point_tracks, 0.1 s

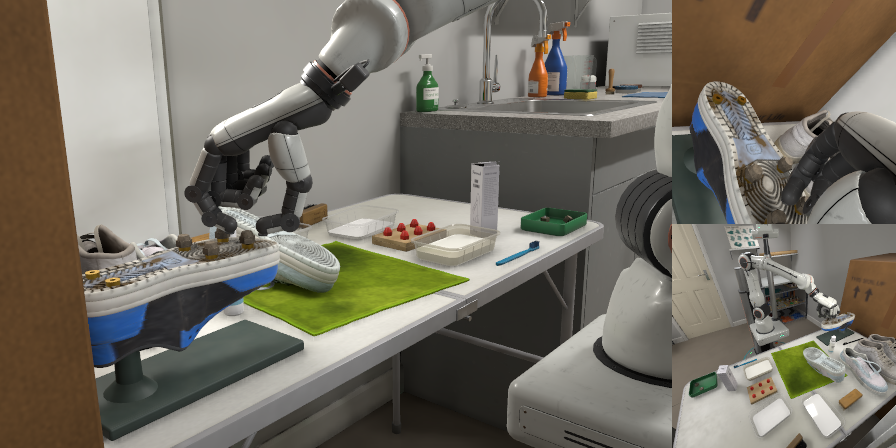R -110 13 808, -8 97 25, -99 -10 5, 9, tips 24 45 154, 25 88 157, 9 62 105, -14 57 94, -31 56 85. Base. Camera 1072, -3 -97 -24
0: (251.0, 136.6, 0.779)
1: (257.3, 235.1, 0.808)
2: (234.3, 232.8, 0.809)
3: (0.024, 0.045, 0.154)
4: (0.025, 0.088, 0.157)
5: (0.009, 0.062, 0.105)
6: (-0.014, 0.057, 0.094)
7: (-0.031, 0.056, 0.085)
base: (0.000, 0.000, 0.000)

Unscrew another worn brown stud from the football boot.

0: (251.0, 136.6, 0.777)
1: (257.2, 235.2, 0.806)
2: (234.7, 232.0, 0.811)
5: (0.009, 0.062, 0.106)
6: (-0.014, 0.058, 0.094)
7: (-0.030, 0.056, 0.085)
